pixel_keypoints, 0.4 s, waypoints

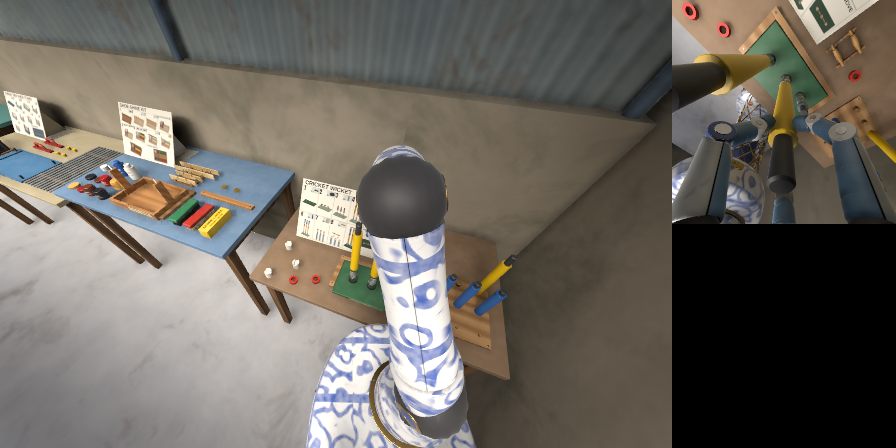R 154 59 735, -2 68 74, 100 3 0, 25, tips 0 -20 146, 16 10 145, -20 12 146. Base. Camera 917, 0 -66 -75

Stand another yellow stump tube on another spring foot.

R553487500537525500553526500t500493500i507503500m494503500 B500500500
